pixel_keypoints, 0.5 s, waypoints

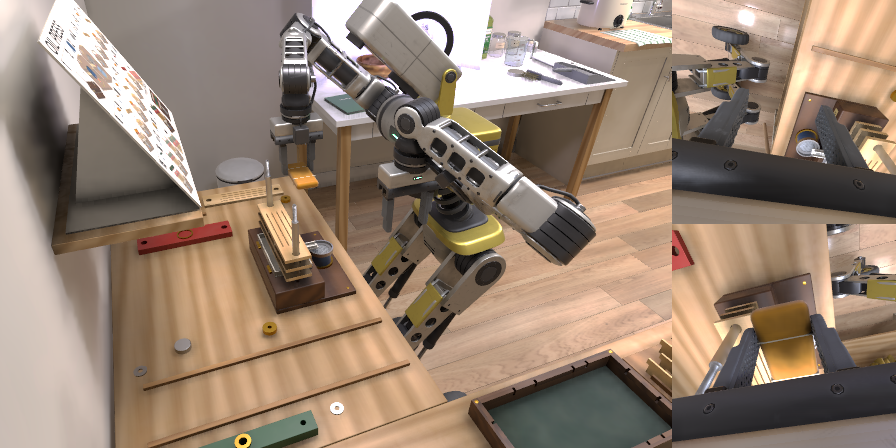R -91 -134 1139, -2 83 56, 93 -19 31, 52. L 134 -6 935, -1 83 56, -93 20 -31, 67. Base. Camera 1539, 2 -83 -56

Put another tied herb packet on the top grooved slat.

R454366442442443445470436445 L574411500548501500587487500 B500500500
